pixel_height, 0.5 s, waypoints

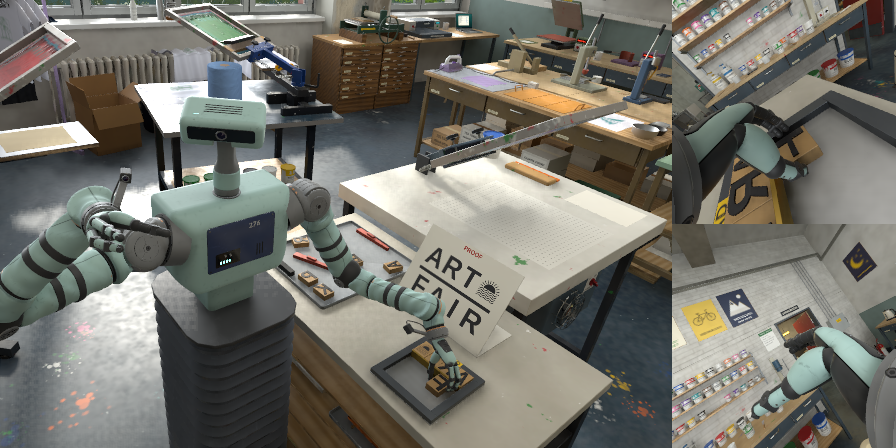R -242 406 639, 93 -3 -38, -36 -35 -86, 81, tips 13 -10 103, 18 89 104, 3 90 105. L 378 1053 1029, -10 94 -33, -63 20 75, 52, tips 12 -7 104, 18 -71 105, 3 -71 105. Base. Camera 1083, 4 49 87, 100 -9 0

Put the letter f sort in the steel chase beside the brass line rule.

R142236677 L445386030499499499499t500499500i500500500m500501500 B500500500
